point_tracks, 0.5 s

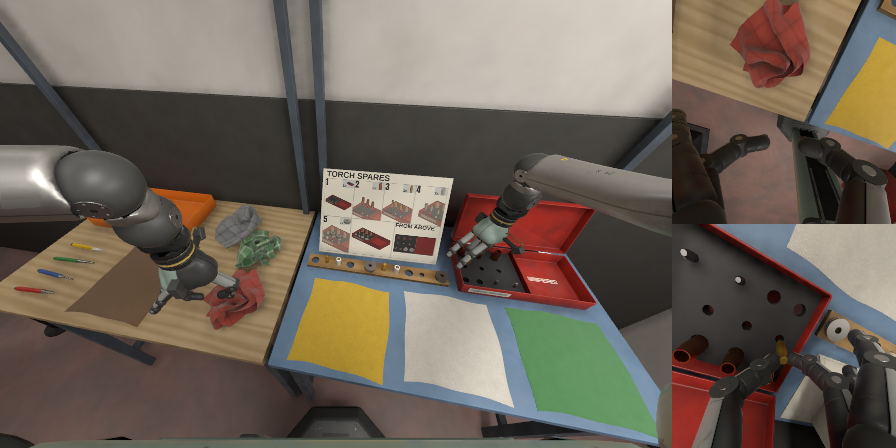R 441 98 724, -11 73 67, -93 16 -34, 5, tips 0 -13 144, 23 78 145, 0 10 147, -23 77 146. L -268 159 486, -1 70 71, 100 -6 7, 28, tips 0 24 129, 23 -102 129, 0 -22 130, -23 -103 129. Base. Head 0 45. Camera 669, 0 -70 -71
0: (493.5, 226.7, 0.643)
1: (474.3, 252.6, 0.728)
2: (468.7, 254.2, 0.720)
3: (0.000, -0.013, 0.144)
4: (0.023, 0.078, 0.145)
5: (0.000, 0.010, 0.147)
6: (-0.023, 0.077, 0.146)
10: (185.3, 264.9, 0.400)
11: (222.6, 295.6, 0.487)
12: (199.6, 297.5, 0.484)
13: (0.000, 0.024, 0.129)
14: (0.023, -0.102, 0.129)
15: (0.000, -0.022, 0.130)
16: (-0.023, -0.103, 0.129)
base: (0.000, 0.000, 0.000)
head: (0.000, 0.785)

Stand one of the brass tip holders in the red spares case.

0: (492.1, 228.8, 0.648)
1: (472.7, 254.4, 0.732)
2: (468.2, 255.7, 0.726)
3: (0.000, -0.006, 0.141)
5: (0.000, -0.001, 0.142)
14: (0.023, -0.102, 0.130)
